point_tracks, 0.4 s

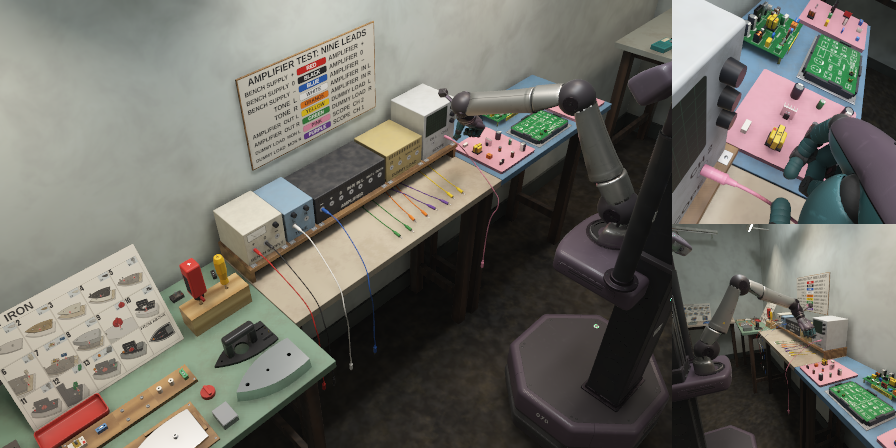R 438 -302 2108, -18 62 76, 75 -41 51, 8, tips 17 30 106, 18 64 108, 6 43 74, -10 40 66, -21 39 60. Base. Camera 2113, -6 -76 -65
0: (472.5, 110.3, 2.016)
1: (457.9, 137.9, 2.101)
2: (463.1, 135.2, 2.115)
3: (0.017, 0.030, 0.106)
4: (0.018, 0.064, 0.108)
5: (0.006, 0.043, 0.074)
6: (-0.010, 0.040, 0.066)
7: (-0.021, 0.039, 0.060)
base: (0.000, 0.000, 0.000)

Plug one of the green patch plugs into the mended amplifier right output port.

0: (472.9, 110.0, 2.016)
1: (458.3, 137.7, 2.101)
2: (463.6, 135.0, 2.115)
4: (0.017, 0.064, 0.107)
5: (0.006, 0.044, 0.073)
base: (0.000, 0.005, 0.000)
